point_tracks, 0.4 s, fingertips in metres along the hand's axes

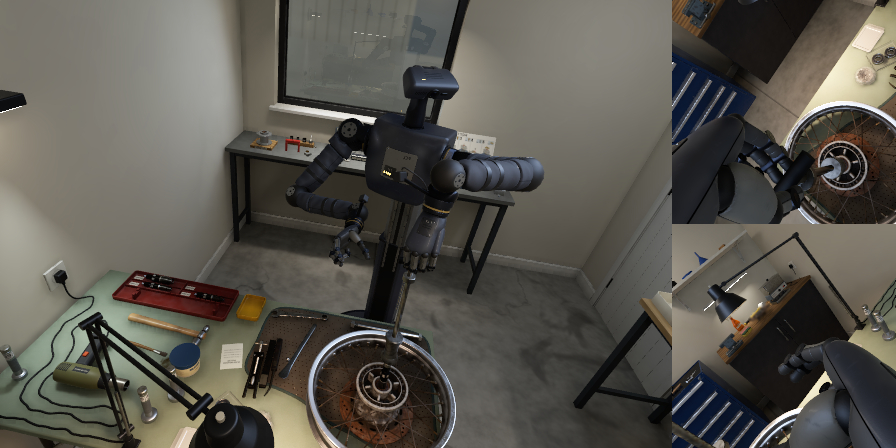R 56 108 1166, 35 73 -59, -91 13 -38, 75, tips 15 2 124, 24 92 126, 6 92 125, -10 41 65, -22 39 59. L 188 87 903, 7 64 77, 50 -69 53, 14, tips 18 -35 124, 20 -67 126, 3 -62 126, -12 -55 120, -28 -59 110. Base. Camera 1157, 11 -83 -54
0: (339.1, 229.0, 1.236)
1: (366.2, 255.0, 1.184)
2: (339.0, 260.0, 1.148)
3 thumb: (0.015, 0.002, 0.124)
4 index: (0.024, 0.092, 0.126)
5 middle: (0.006, 0.092, 0.125)
6 ring: (-0.010, 0.041, 0.065)
7 little: (-0.022, 0.039, 0.059)
10: (417.8, 228.1, 0.811)
11: (415.3, 253.9, 0.912)
12: (409.9, 264.4, 0.894)
13 thumb: (0.018, -0.035, 0.124)
14 index: (0.020, -0.067, 0.126)
15 middle: (0.003, -0.062, 0.126)
16 ring: (-0.012, -0.055, 0.120)
17 little: (-0.028, -0.059, 0.110)
base: (0.000, 0.000, 0.000)

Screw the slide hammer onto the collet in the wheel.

0: (338.9, 228.9, 1.237)
1: (366.0, 254.8, 1.185)
2: (338.9, 259.8, 1.148)
7 little: (-0.021, 0.039, 0.059)
10: (417.2, 227.7, 0.812)
11: (417.0, 249.1, 0.921)
12: (406.8, 268.8, 0.887)
13 thumb: (0.016, -0.018, 0.124)
14 index: (0.021, -0.082, 0.125)
15 middle: (0.004, -0.075, 0.125)
16 ring: (-0.012, -0.075, 0.121)
17 little: (-0.027, -0.074, 0.110)
